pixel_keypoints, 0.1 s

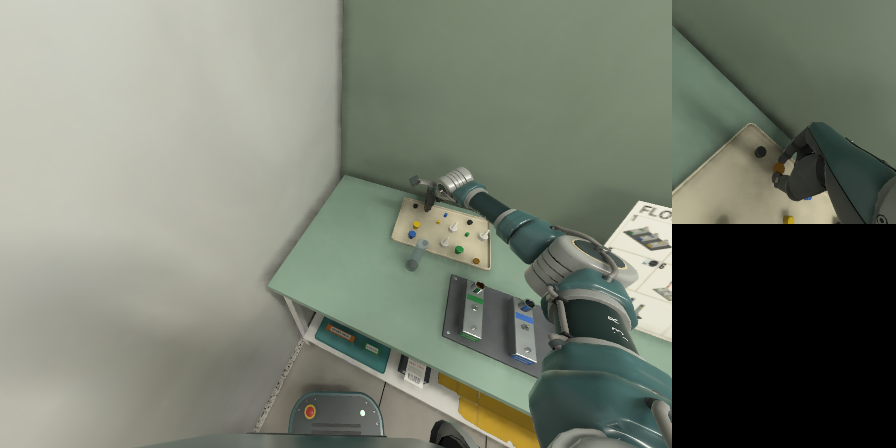R 337 -66 828, 0 64 77, 26 -74 62, 5, tips 15 32 124, 15 60 126, 7 44 67, -10 41 59, -21 40 54. Base. Camera 1477, 0 -64 -77

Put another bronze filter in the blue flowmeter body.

R605425454592467463592463455t501508498i501493497m500500498r500501499l500500499 B500500500
